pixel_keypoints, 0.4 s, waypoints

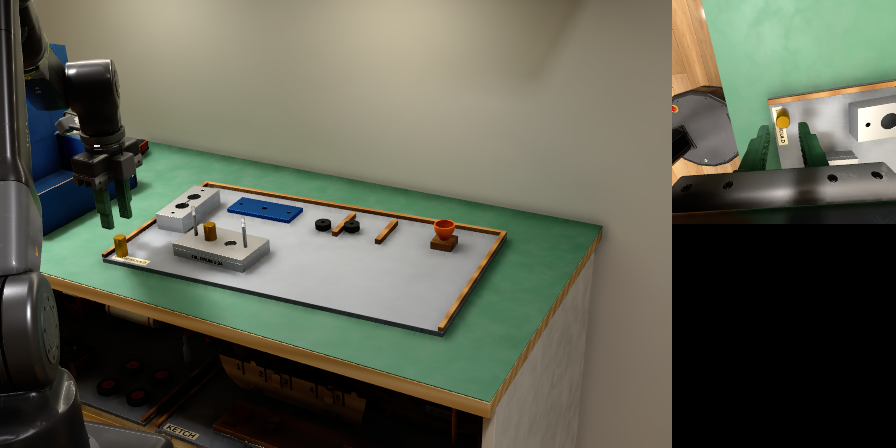R -360 -13 1495, 4 89 45, 49 -41 77, 33. Camera 720, -4 -89 -44

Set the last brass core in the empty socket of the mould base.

R274423512274532512295512512
